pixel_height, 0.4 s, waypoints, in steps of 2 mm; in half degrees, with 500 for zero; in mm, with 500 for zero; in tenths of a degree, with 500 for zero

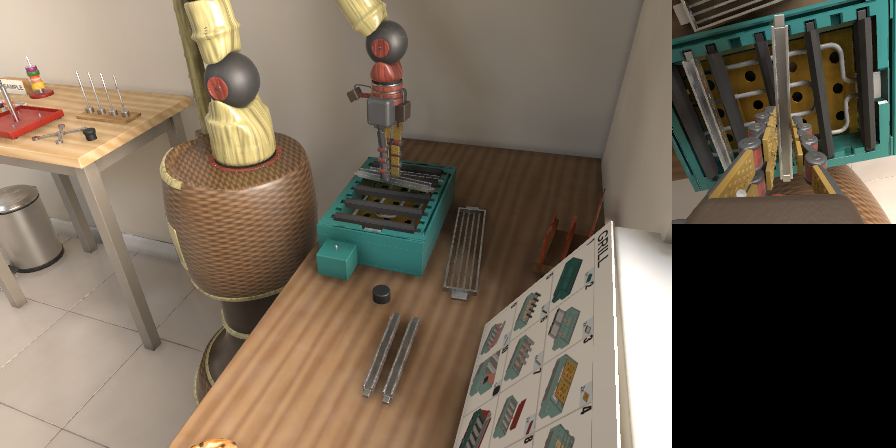R 84 524 994, 0 100 -1, -53 -1 -85, 15. Base. Camera 1458, -3 55 83, 100 6 0

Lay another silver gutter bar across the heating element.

R389168458502480500493 B500500500
